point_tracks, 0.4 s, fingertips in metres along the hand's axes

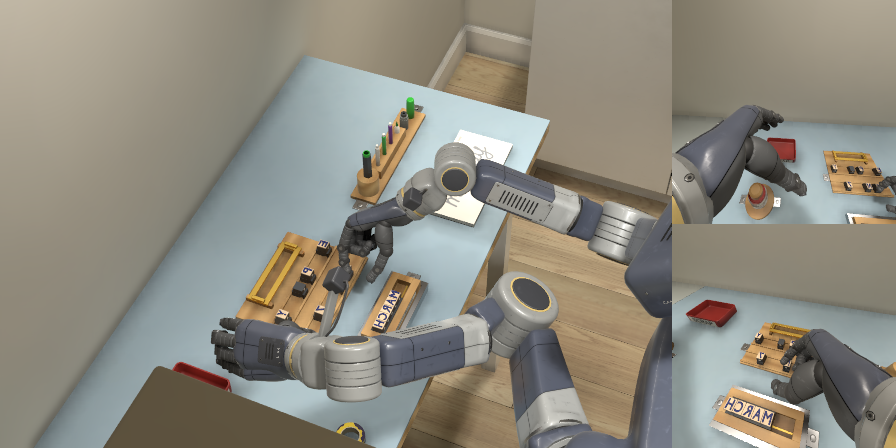R 39 77 1845, -19 93 30, -90 -29 32, 15, tips 15 25 124, 15 68 126, 6 43 73, -10 41 64, -22 40 58. L -94 146 1521, -1 1 100, 100 9 1, 96, tips 15 12 123, 21 -106 124, 4 -106 125, -13 -107 122, -28 -104 102. Camera 1545, -6 -64 -77
0: (373.4, 201.3, 1.808)
1: (368.3, 273.0, 1.839)
2: (348.8, 266.5, 1.850)
3 thumb: (0.015, 0.025, 0.124)
4 index: (0.015, 0.068, 0.126)
5 middle: (0.006, 0.043, 0.073)
6 ring: (-0.010, 0.041, 0.064)
7 little: (-0.022, 0.040, 0.058)
10: (261.1, 339.1, 1.401)
11: (308.7, 334.2, 1.522)
12: (223.6, 326.6, 1.521)
13 thumb: (0.015, 0.012, 0.123)
14 index: (0.021, -0.106, 0.124)
15 middle: (0.004, -0.106, 0.125)
16 ring: (-0.013, -0.107, 0.122)
17 little: (-0.028, -0.104, 0.102)

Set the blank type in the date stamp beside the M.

0: (325.8, 194.3, 1.840)
1: (321.6, 264.8, 1.871)
2: (302.7, 258.5, 1.882)
3 thumb: (0.016, 0.025, 0.124)
5 middle: (0.006, 0.044, 0.074)
6 ring: (-0.010, 0.041, 0.065)
7 little: (-0.021, 0.040, 0.059)
10: (261.1, 339.2, 1.401)
11: (308.6, 334.3, 1.522)
12: (223.5, 326.6, 1.521)
